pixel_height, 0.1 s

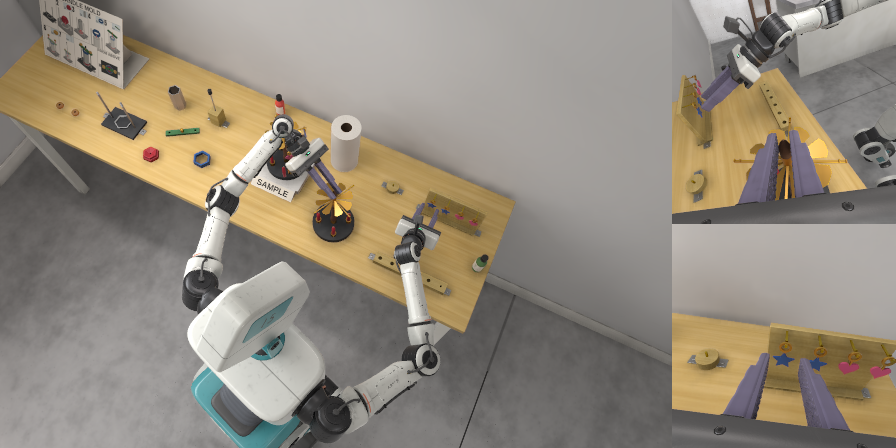R 336 1510 732, 39 49 78, 89 0 -45, 39. L 23 1411 742, 60 57 -56, -68 1 -73, 16. Base. Camera 1642, 2 91 41, 100 -2 0

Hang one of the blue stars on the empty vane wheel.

R430206120497500502500 L334192231500500500493 B500500500
